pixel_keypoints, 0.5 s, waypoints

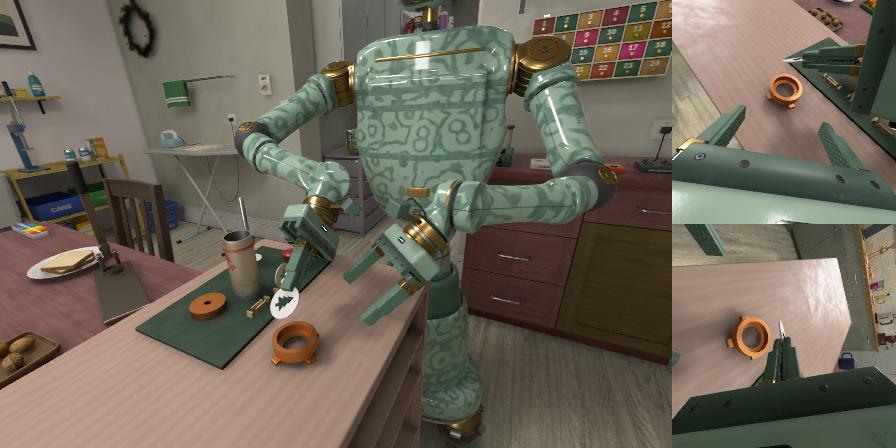R -72 97 492, -29 83 -47, -48 -56 -68, 1. L 38 112 496, -73 67 10, -21 -36 91, 102. Base. Camera 379, -6 -92 -38

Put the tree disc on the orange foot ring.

R481525515461622509458617512 L577529499511575498532640498 B500500500
